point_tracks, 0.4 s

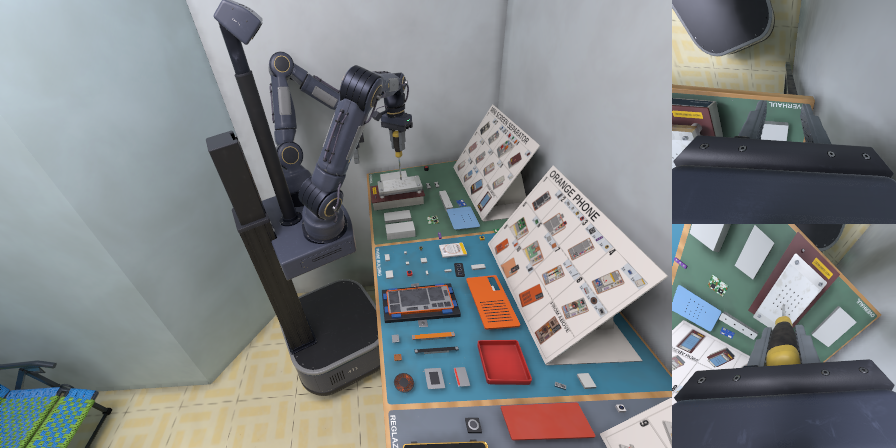R 234 -293 1243, 18 80 57, -63 -35 69, 29. L 95 -299 1507, 19 80 57, 4 -59 81, 44. Base. Camera 766, -19 -80 -57
0: (394.7, 113.4, 1.174)
1: (402.3, 146.2, 1.226)
2: (392.4, 143.8, 1.260)
10: (351.6, 132.3, 1.438)
11: (355.7, 154.5, 1.533)
12: (355.8, 160.5, 1.481)
base: (0.000, 0.000, 0.000)

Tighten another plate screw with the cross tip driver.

0: (381.0, 112.9, 1.196)
1: (386.9, 143.5, 1.264)
2: (381.7, 144.5, 1.266)
10: (351.7, 132.3, 1.438)
11: (355.7, 154.5, 1.533)
12: (355.9, 160.6, 1.481)
